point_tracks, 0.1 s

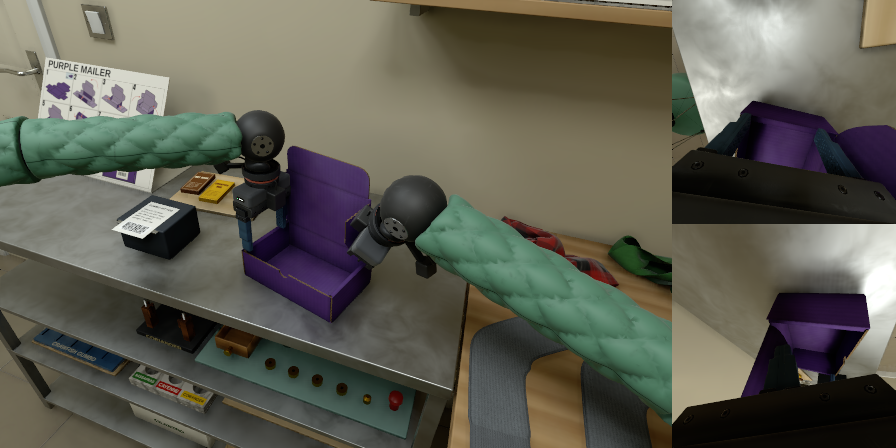R 43 40 719, -29 29 91, -54 74 -40, 0. L -144 17 811, -5 81 58, 56 -45 69, 89. Base. Camera 563, 5 -82 -57
0: (385.6, 226.2, 0.609)
1: (361.6, 240.8, 0.723)
2: (355.9, 249.3, 0.715)
10: (261.0, 179.9, 0.742)
11: (281.6, 219.7, 0.849)
12: (244.9, 244.7, 0.774)
base: (0.000, 0.000, 0.000)

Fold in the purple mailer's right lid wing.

0: (376.7, 226.6, 0.614)
1: (355.5, 236.5, 0.729)
2: (350.0, 245.3, 0.723)
10: (261.4, 187.4, 0.752)
11: (281.9, 225.7, 0.859)
12: (246.3, 251.5, 0.783)
